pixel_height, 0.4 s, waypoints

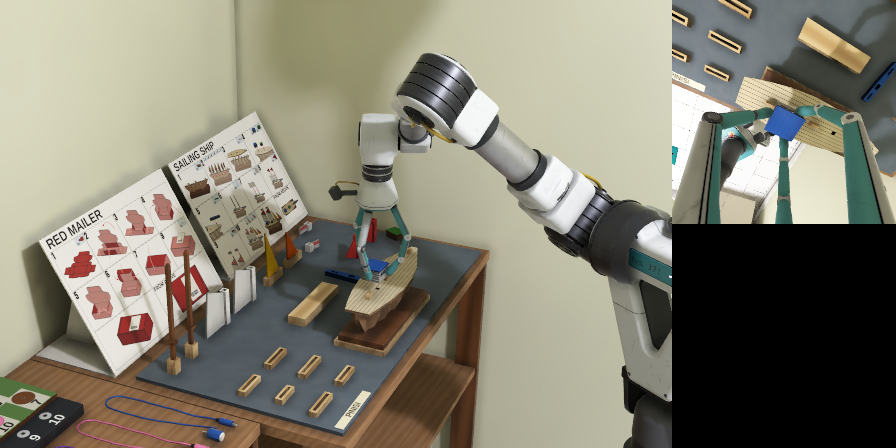R 88 958 1901, 0 100 0, 47 -1 88, 41, tips 0 -25 198, 24 13 199, -24 13 199. Base. Camera 1118, 0 41 91, 100 -1 0

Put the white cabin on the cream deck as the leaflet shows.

R366280147500494501485t500506499i487495497m513495497 B500500500
